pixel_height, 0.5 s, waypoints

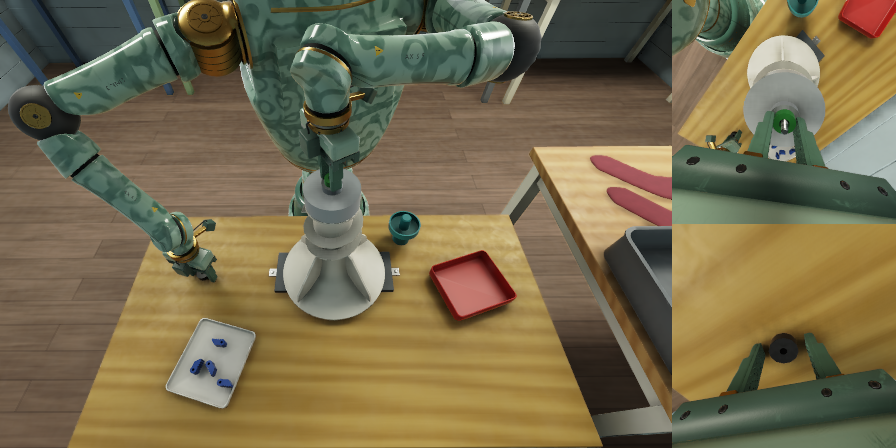R -369 781 398, -1 100 1, 95 1 -30, 52. L -12 419 407, 1 100 0, 50 0 -87, 26. Base. Camera 794, -1 81 59, 100 1 0

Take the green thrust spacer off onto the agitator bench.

R199269037 L329169396499500500490 B500500500
